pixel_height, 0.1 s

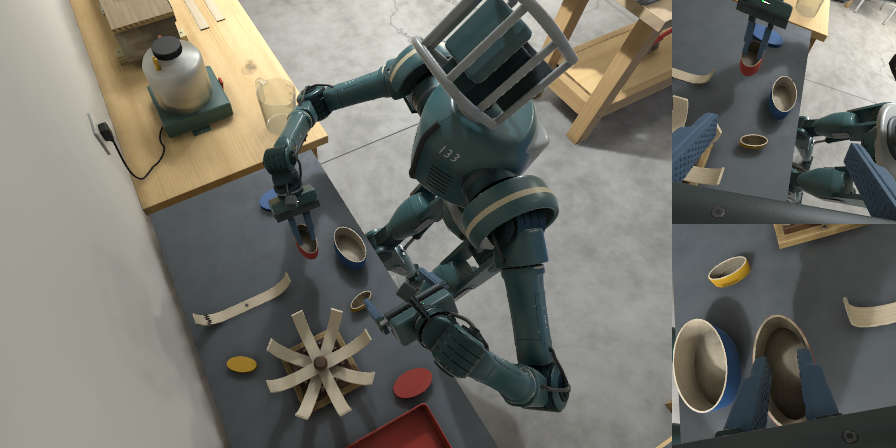R -89 983 540, 25 81 -53, -90 -1 -43, 24. L 105 795 323, -32 62 72, 87 -11 48, 110. Base. Camera 1093, -1 86 51, 100 1 0

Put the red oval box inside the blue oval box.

R310236107501490500503
